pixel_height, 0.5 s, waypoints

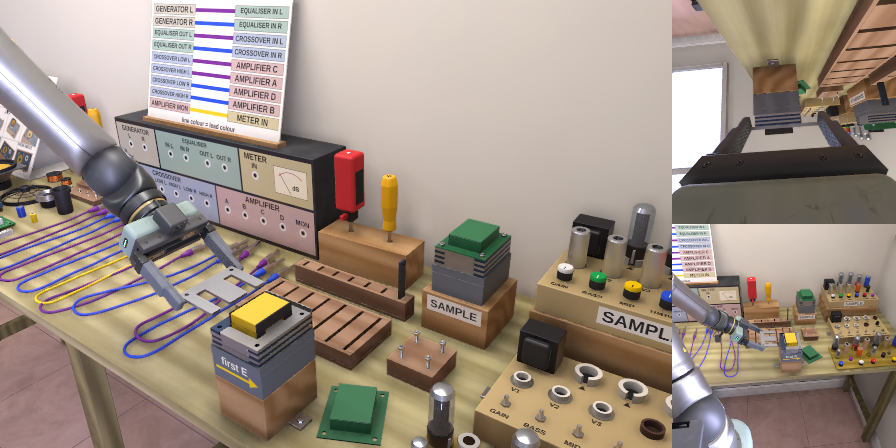R -190 397 688, 66 57 -50, 60 0 80, 95. Camera 539, -1 41 91, 100 3 0

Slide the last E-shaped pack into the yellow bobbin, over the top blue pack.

R203292138494500493490
